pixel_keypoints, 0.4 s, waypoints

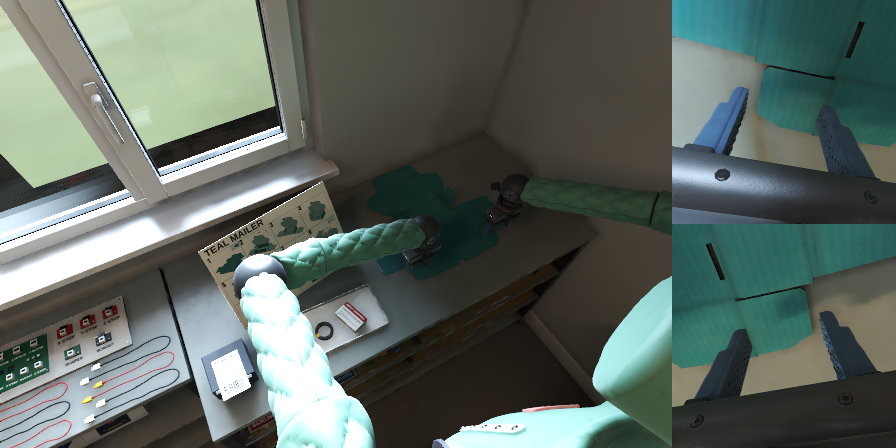R 541 20 1376, -1 62 79, 90 -34 28, 60. L 270 136 1308, 9 57 82, 89 -41 19, 60. Base. Camera 1180, -4 -59 -80

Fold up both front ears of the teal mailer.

R664482516644521515662509515 L585538515593558514572572514 B500500500
